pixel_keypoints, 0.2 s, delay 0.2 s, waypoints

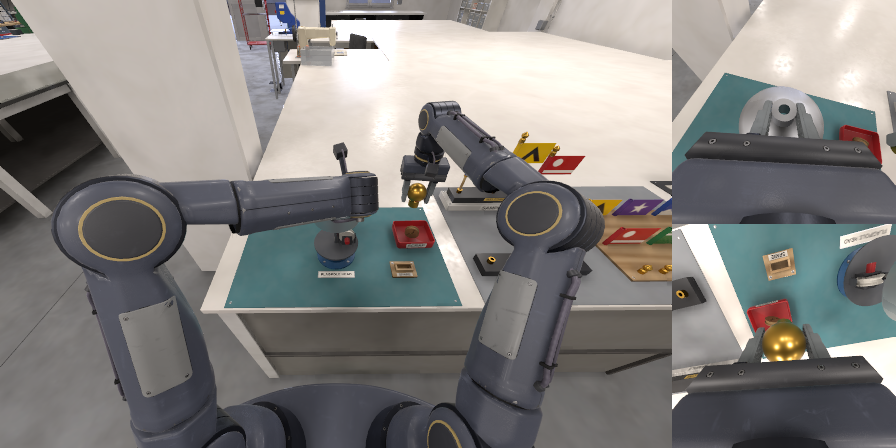R 228 -76 685, 0 71 71, -99 -8 8, 53. L 1 -90 638, -18 -17 97, 98 -15 15, 33. Base. Head 0 45. Camera 665, 0 -71 -71

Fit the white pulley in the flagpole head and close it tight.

R589404500588460504567459496 L508454506503450501496452510 B500500500 E501500
